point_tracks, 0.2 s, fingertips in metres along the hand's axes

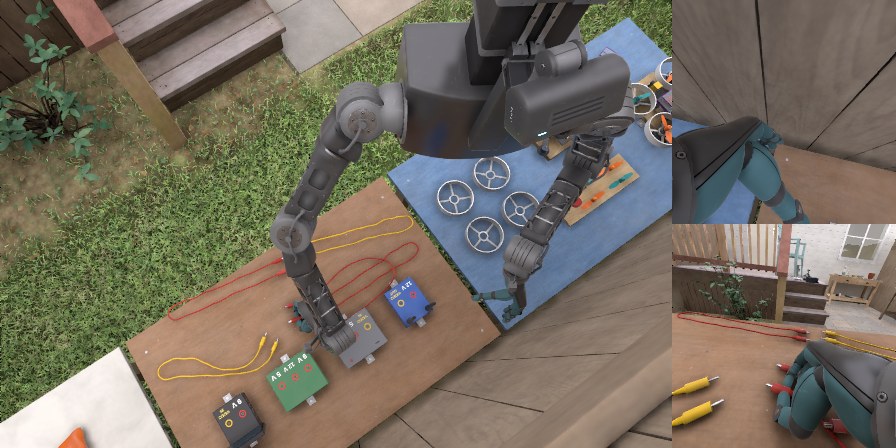R -119 290 1509, -41 38 83, -33 -91 26, 0, tips 18 35 105, 19 56 107, 6 44 65, -10 42 59. L 421 229 1339, -56 47 68, -80 -52 -29, 96, tips 15 12 123, 21 -106 124, 4 -106 125, -13 -107 122. Base. Camera 1530, -2 -28 -96
0: (310.6, 308.5, 1.410)
1: (297.0, 321.1, 1.507)
2: (295.0, 314.8, 1.512)
3 thumb: (0.018, 0.035, 0.105)
4 index: (0.019, 0.056, 0.107)
5 middle: (0.006, 0.044, 0.065)
6 ring: (-0.010, 0.042, 0.059)
10: (526.6, 290.6, 1.257)
11: (474.9, 297.0, 1.322)
12: (505.2, 317.3, 1.356)
13 thumb: (0.015, 0.012, 0.123)
14 index: (0.021, -0.106, 0.124)
15 middle: (0.004, -0.106, 0.125)
16 ring: (-0.013, -0.107, 0.122)
base: (0.000, 0.000, 0.000)

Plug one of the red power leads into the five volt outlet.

0: (309.7, 308.1, 1.393)
1: (295.6, 321.5, 1.488)
2: (293.7, 315.1, 1.493)
3 thumb: (0.020, 0.053, 0.095)
4 index: (0.022, 0.039, 0.097)
5 middle: (0.006, 0.045, 0.063)
6 ring: (-0.010, 0.043, 0.057)
10: (526.6, 290.7, 1.257)
11: (474.9, 297.1, 1.322)
12: (505.2, 317.4, 1.356)
